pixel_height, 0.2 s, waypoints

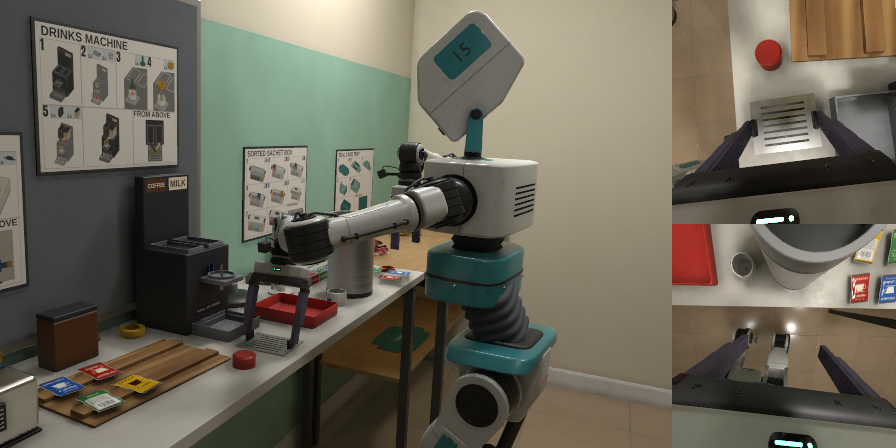R 216 320 1703, 0 100 0, 54 0 84, 128. L -136 482 1328, -13 94 -31, -92 0 39, 115. Base. Camera 508, 1 16 99, 100 -4 0

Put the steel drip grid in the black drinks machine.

L270322053501507500490
